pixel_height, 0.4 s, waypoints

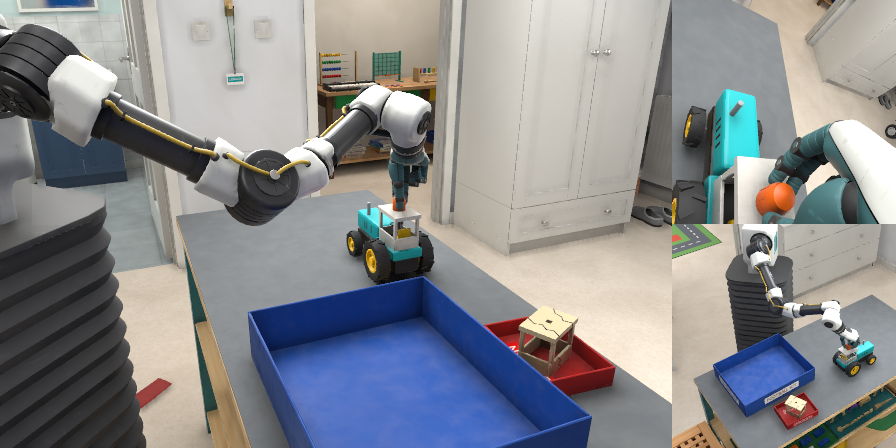R 126 388 1111, 0 100 0, 16 0 99, 19, tips 15 30 124, 24 65 125, 6 64 124, -10 40 61, -21 40 55. Base. Camera 561, -1 37 93, 100 2 0

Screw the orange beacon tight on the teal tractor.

R398200173500586499486t503519494i498489497m500493497r500501497l500501497 B500501500
